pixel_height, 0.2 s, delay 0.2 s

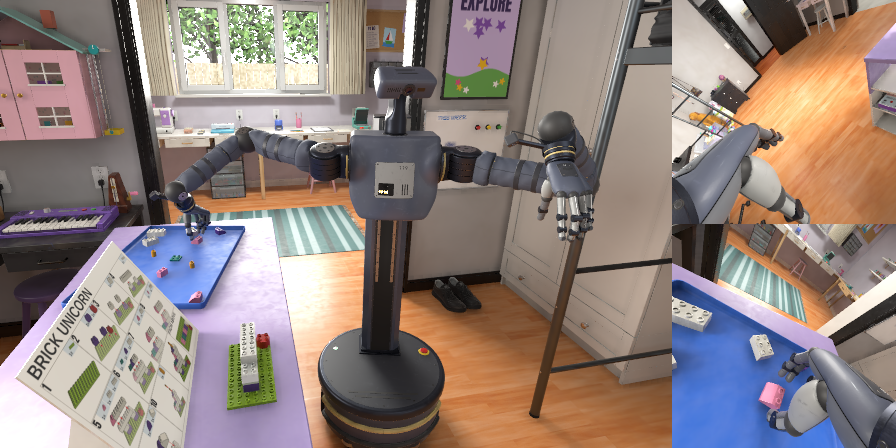R -523 573 1366, 0 100 0, 20 0 98, 48, tips 15 15 124, 24 78 126, 6 78 126, -10 40 66, -21 39 60. L 475 312 801, 0 100 0, 5 0 100, 96, tips 15 12 123, 21 -106 124, 4 -106 125, -13 -107 122, -28 -104 102. Base. Camera 614, 0 36 93, 100 0 0

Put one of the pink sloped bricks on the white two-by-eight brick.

R196237022500500500483t500508500i500490500m500489500r500500500l500500499 L552224303 B500500500
